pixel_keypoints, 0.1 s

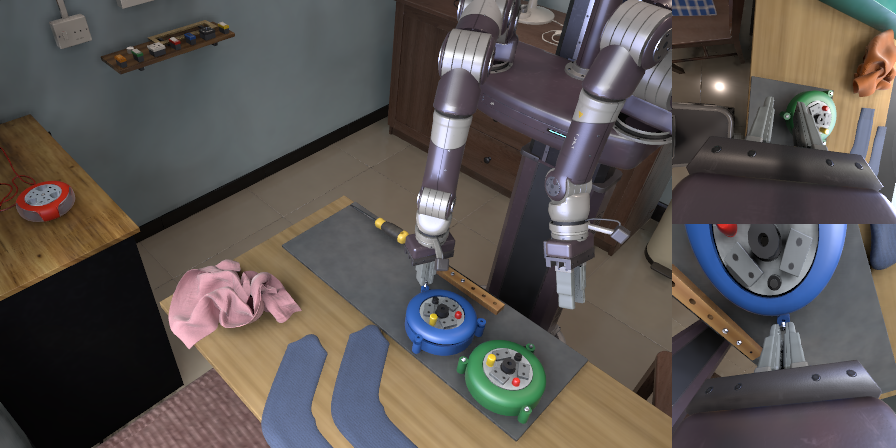R 199 119 1229, 1 74 67, -96 20 -21, 8. L 453 143 1051, 11 98 19, -75 21 -63, 29. Base. Camera 976, 0 -75 -67

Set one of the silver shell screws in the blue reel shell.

R593520500591575499583578500 L731519500 B500500500
